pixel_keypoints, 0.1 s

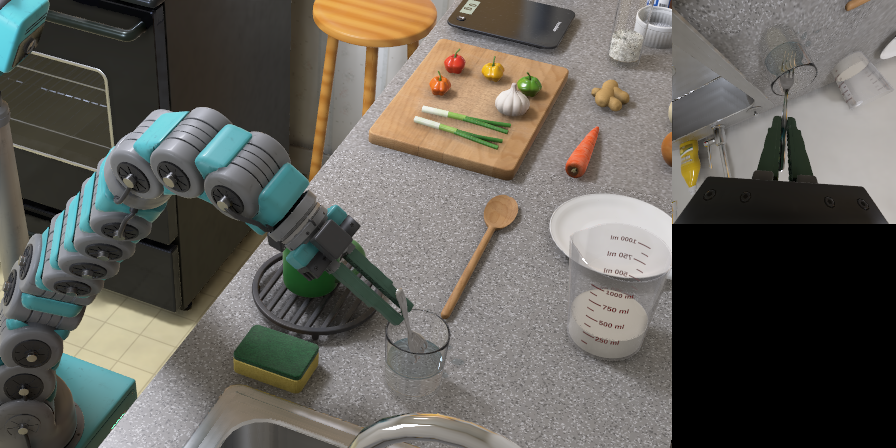R 72 100 1308, 74 66 13, 61 -74 30, 8. Camera 1947, 4 -79 -62

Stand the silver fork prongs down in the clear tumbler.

R484537501555646505564627502
